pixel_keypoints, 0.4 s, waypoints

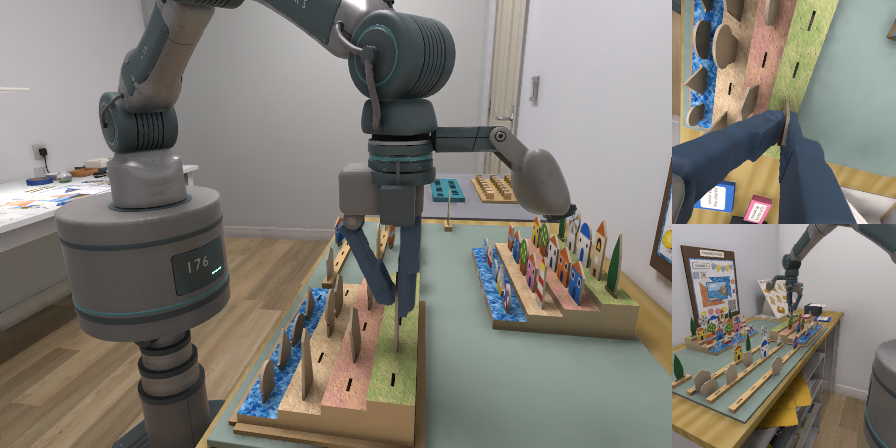R 68 84 458, 3 96 29, 98 3 -20, 2. Base. Camera 335, -3 -96 -29

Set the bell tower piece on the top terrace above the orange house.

R562453498544610503578614497 B500500500
